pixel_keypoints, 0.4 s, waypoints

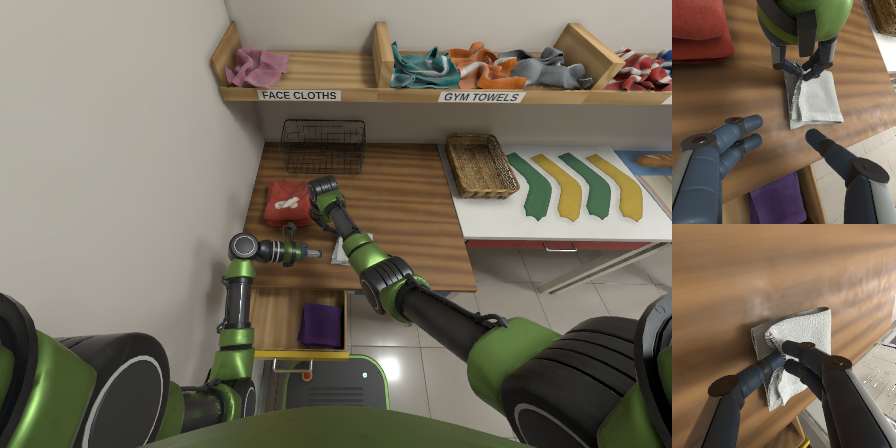R 17 30 945, 51 55 66, 83 -13 -54, 0, tips 0 -9 146, 12 6 148, -12 6 148. L -80 88 837, 45 6 89, 88 10 -46, 46, tips 0 32 145, 12 -31 147, -12 -31 146. Base. Head 0 57. Camera 1639, 0 -54 -84

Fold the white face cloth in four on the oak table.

R482490500498516502503515503t500533479i500473484m500473484 L452540500482541503467536497t500500500i500500500m500500500 B500500500 E500500
